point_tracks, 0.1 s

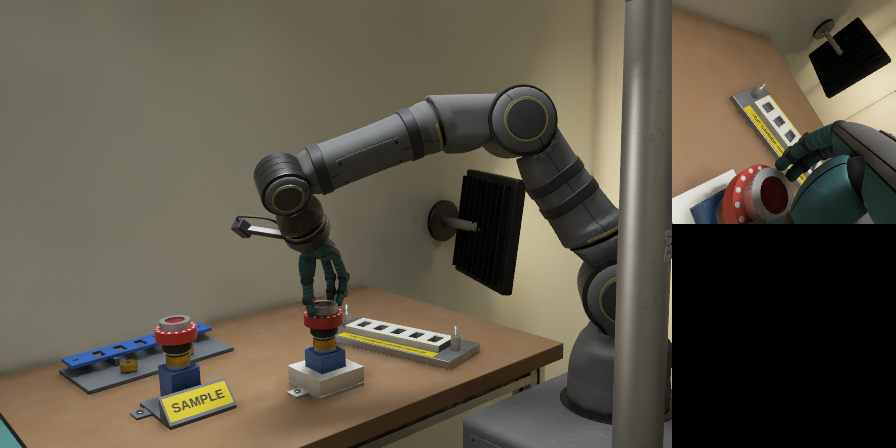R -19 114 1052, 4 98 18, 50 -18 85, 48, tips 13 9 105, 18 69 105, 3 70 105. Base. Camera 428, -4 -98 -18
0: (318.3, 220.2, 1.030)
1: (309.3, 308.0, 1.023)
2: (333.7, 295.3, 1.081)
3: (0.013, 0.009, 0.105)
4: (0.018, 0.069, 0.105)
5: (0.003, 0.070, 0.105)
base: (0.000, 0.000, 0.000)

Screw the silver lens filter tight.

0: (318.3, 219.0, 1.031)
1: (321.0, 307.4, 1.018)
2: (322.4, 294.1, 1.085)
3: (0.014, 0.008, 0.105)
4: (0.018, 0.070, 0.105)
5: (0.003, 0.069, 0.105)
